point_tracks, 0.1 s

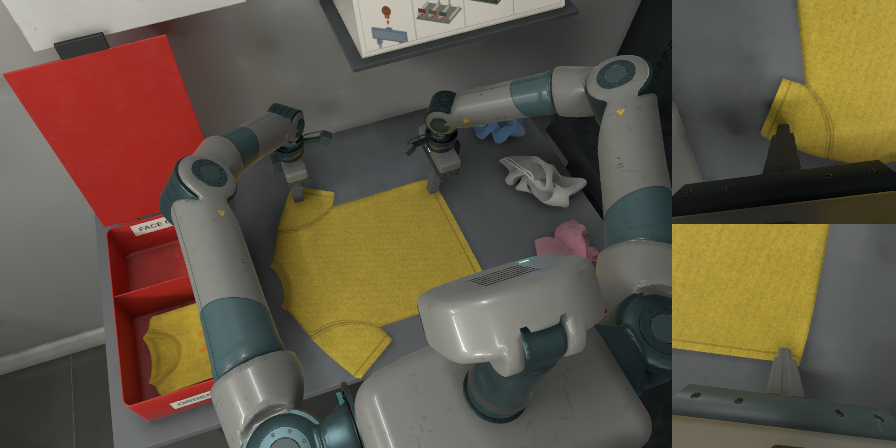R 238 -90 1374, 5 54 84, -30 -79 53, 0. L -94 -68 1380, 6 55 83, 30 79 -54, 0. Base. Camera 1126, -6 -55 -83
0: (436.8, 154.9, 1.274)
1: (433.5, 189.6, 1.369)
2: (430.2, 183.4, 1.380)
10: (291.0, 164.4, 1.280)
11: (298.0, 198.4, 1.375)
12: (295.8, 192.3, 1.385)
base: (0.000, 0.000, 0.000)

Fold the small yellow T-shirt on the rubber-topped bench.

0: (437.0, 155.8, 1.275)
1: (433.9, 190.7, 1.369)
2: (430.6, 184.4, 1.381)
10: (290.8, 163.9, 1.279)
11: (297.7, 198.1, 1.374)
12: (295.6, 191.9, 1.384)
base: (0.000, 0.000, -0.001)
